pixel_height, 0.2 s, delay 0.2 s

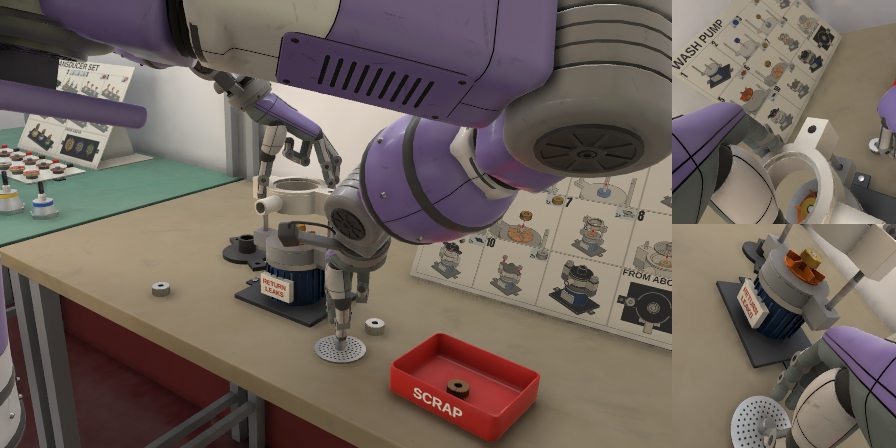R 16 375 678, 0 100 -1, -6 1 100, 25, tips 15 28 124, 24 68 125, 6 68 125, -10 40 66. L -51 238 825, 2 100 -4, -97 1 -25, 83, tips 14 1 125, 24 -98 127, 6 -96 126, -10 -43 56. Base. Camera 416, 1 33 94, 100 -3 0

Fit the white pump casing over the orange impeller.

R340327032500500500501t499499500i500499500m500499500r500500500 L296193168500500500486t501477501i499509502m501516499r500500500
